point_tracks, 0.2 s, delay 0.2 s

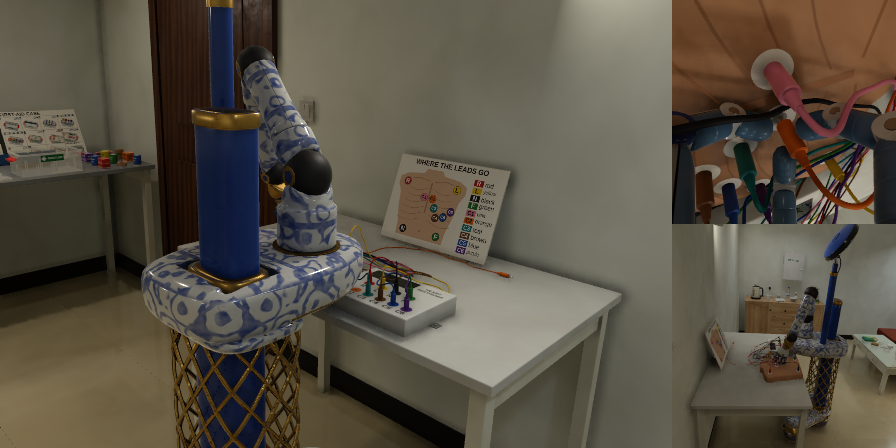R -79 71 1741, 40 86 31, 91 -42 1, 20, tips 0 -17 132, 16 9 132, -16 9 133. Base. Camera 614, 3 -96 -28
0: (291.8, 211.8, 1.704)
1: (302.5, 249.6, 1.741)
2: (314.7, 244.0, 1.741)
3: (0.000, -0.017, 0.132)
4: (0.016, 0.009, 0.132)
5: (-0.016, 0.009, 0.133)
base: (0.000, 0.000, 0.000)

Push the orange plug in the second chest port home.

0: (299.1, 209.2, 1.704)
1: (302.6, 248.5, 1.739)
2: (315.7, 244.9, 1.742)
3: (0.000, -0.017, 0.133)
4: (0.016, 0.009, 0.133)
5: (-0.016, 0.008, 0.132)
